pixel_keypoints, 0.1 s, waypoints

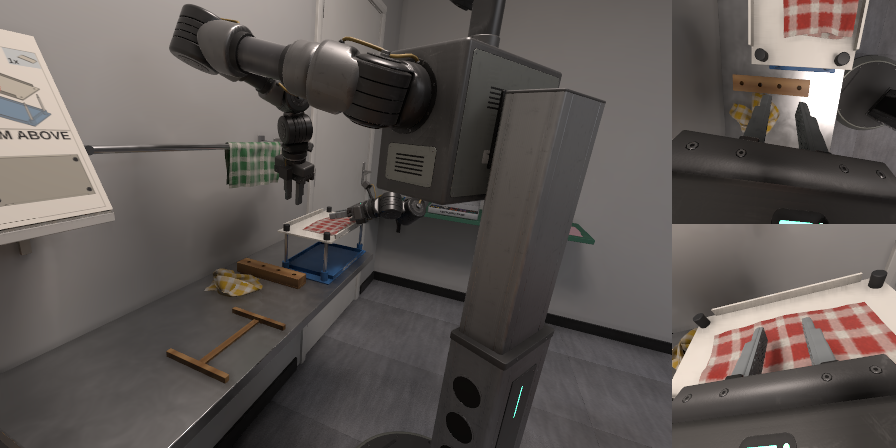R 0 -34 1199, -88 13 46, 42 -22 88, 44. L -126 -78 977, -9 81 57, 80 41 -45, 31. Base. Camera 487, 7 -96 -28

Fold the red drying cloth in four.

R529480501495490501503485501 L458404500463464500451455500 B500500500
